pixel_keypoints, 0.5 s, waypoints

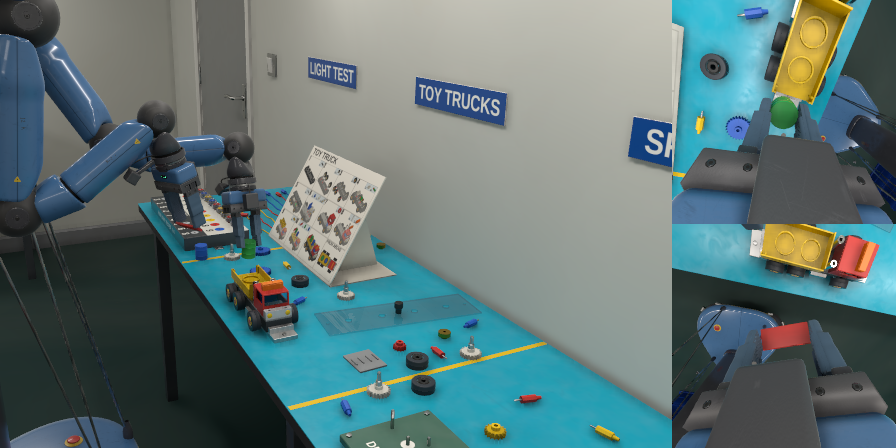R -315 -12 1459, 20 89 40, 74 13 -66, 59. L -207 43 1619, 10 99 6, -84 12 -54, 32. Base. Camera 668, 1 -95 -31

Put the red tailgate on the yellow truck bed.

R336413500343487498363494502 L406466475410544476417542464 B500500500
